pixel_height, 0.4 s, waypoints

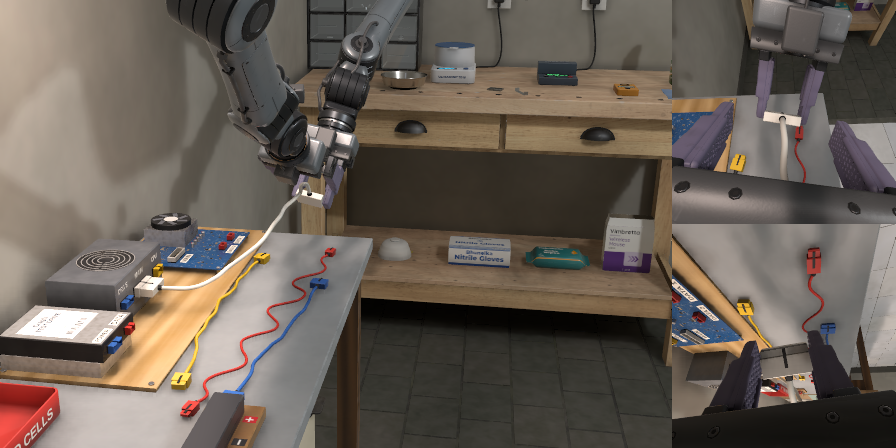R -40 458 1478, -29 81 -51, 94 16 -30, 46. L -50 400 1421, 16 56 81, 94 16 -30, 94. Base. Camera 562, 0 33 95, 100 0 0

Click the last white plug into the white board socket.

R312195104500500500491 L307194116499500500466
